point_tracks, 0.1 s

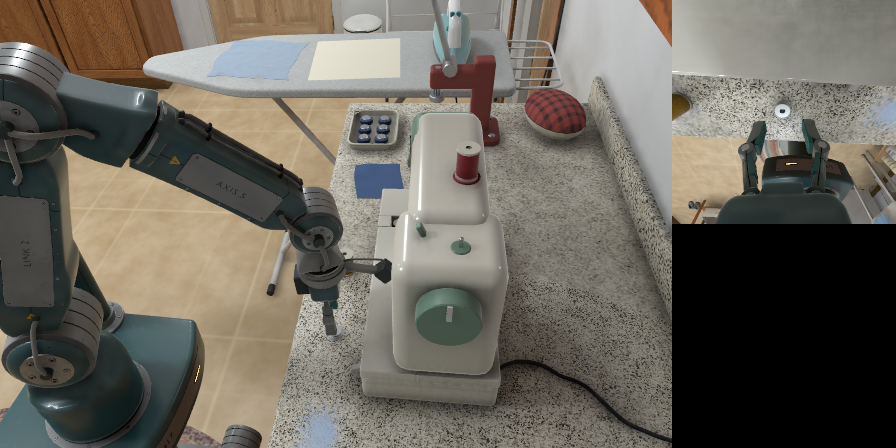R -7 144 874, 12 74 66, -3 67 -75, 40. Camera 736, -8 -75 -66
0: (320.3, 261.3, 0.795)
1: (331.4, 300.3, 0.897)
2: (330.0, 330.4, 0.852)

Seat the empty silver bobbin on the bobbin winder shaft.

0: (322.2, 267.5, 0.806)
1: (333.0, 305.4, 0.907)
2: (331.7, 335.4, 0.862)
